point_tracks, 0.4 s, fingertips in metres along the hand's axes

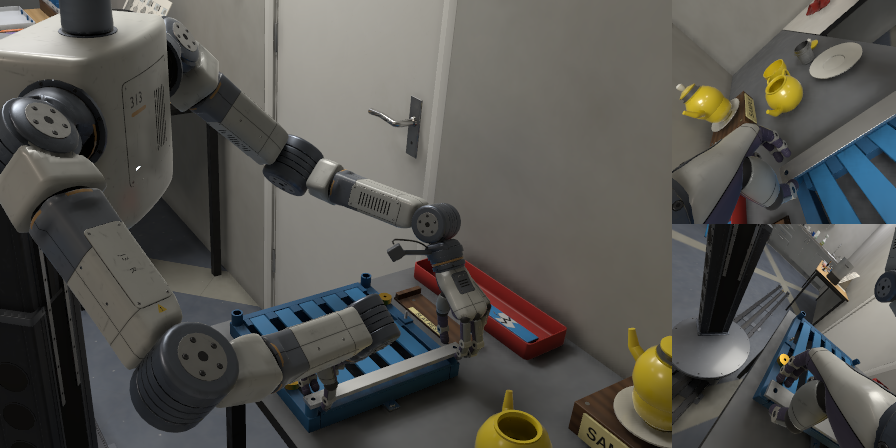R -29 276 1258, -4 88 46, -53 -41 74, 32, tips 15 23 125, 24 69 126, 6 70 126, -10 40 66, -22 39 60. L 212 217 1392, -5 89 46, -52 -42 74, 33, tips 15 -24 124, 23 -71 125, 6 -72 125, -10 -40 66, -21 -39 59. Base. Camera 1663, 5 -88 -47
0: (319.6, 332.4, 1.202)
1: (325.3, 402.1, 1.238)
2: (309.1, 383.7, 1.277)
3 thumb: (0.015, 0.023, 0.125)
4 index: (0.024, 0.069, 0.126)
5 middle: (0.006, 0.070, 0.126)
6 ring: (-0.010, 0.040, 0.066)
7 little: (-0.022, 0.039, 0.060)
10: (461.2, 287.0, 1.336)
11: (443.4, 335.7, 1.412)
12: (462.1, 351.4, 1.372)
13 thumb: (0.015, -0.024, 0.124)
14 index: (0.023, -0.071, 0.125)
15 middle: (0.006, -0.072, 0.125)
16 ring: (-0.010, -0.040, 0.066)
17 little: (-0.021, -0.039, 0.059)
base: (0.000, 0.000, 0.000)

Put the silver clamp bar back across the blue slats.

0: (319.2, 335.8, 1.205)
1: (321.1, 400.7, 1.251)
2: (312.7, 391.1, 1.271)
3 thumb: (0.016, 0.036, 0.122)
4 index: (0.023, 0.059, 0.124)
5 middle: (0.006, 0.060, 0.124)
6 ring: (-0.010, 0.040, 0.065)
7 little: (-0.021, 0.039, 0.059)
10: (460.5, 290.4, 1.340)
11: (447.2, 342.5, 1.405)
12: (456.9, 350.7, 1.385)
13 thumb: (0.015, -0.033, 0.124)
14 index: (0.024, -0.062, 0.125)
15 middle: (0.006, -0.063, 0.124)
17 little: (-0.021, -0.039, 0.060)
